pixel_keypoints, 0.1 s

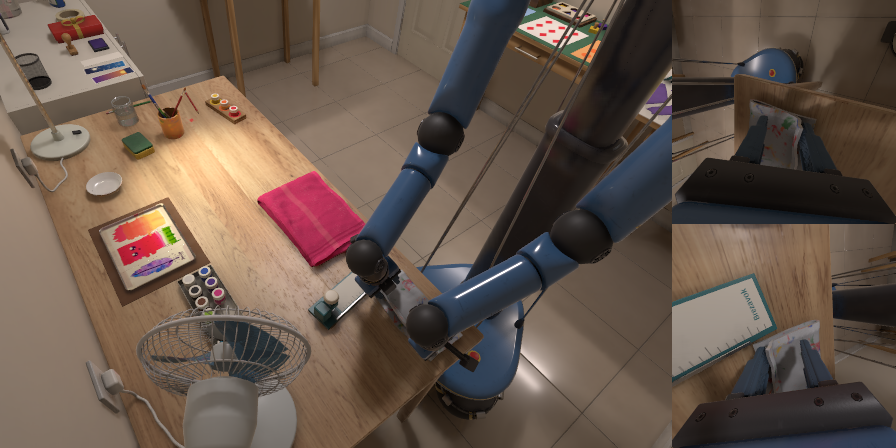R 126 156 1017, 31 39 87, 75 -66 3, 45. L 233 271 927, 30 39 87, -76 65 -3, 45. Base. Camera 1656, 5 -64 -76

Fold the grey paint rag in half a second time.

R540565492536603489558576495 L598658491587690488611659494 B500500500
